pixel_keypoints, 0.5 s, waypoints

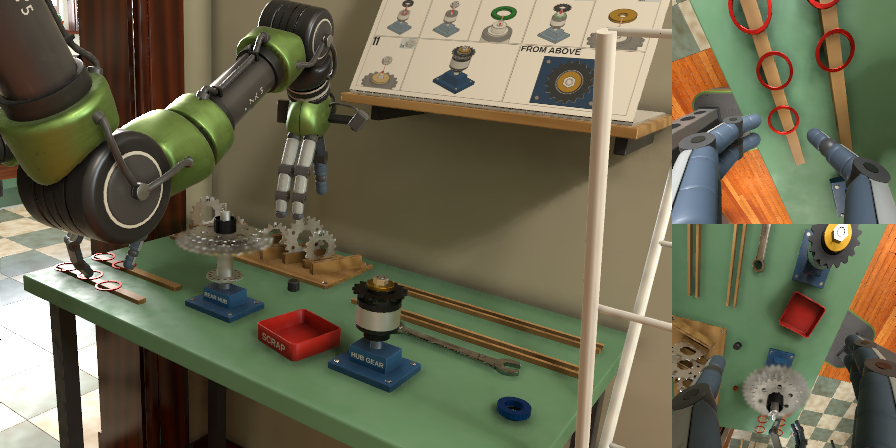R -42 -41 963, -5 96 28, -27 26 -93, 126, tips 0 -75 146, 12 74 147, -12 74 147. L -376 65 1111, -4 96 28, 85 -11 51, 50, tips 0 34 146, 12 -33 147, -12 -33 147. Base. Camera 435, 5 -96 -28

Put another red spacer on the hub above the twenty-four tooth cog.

R473331500485441500453474500i500500500m500500500 L268482508294580511250592504t500500500i500499500m500500501 B500500500
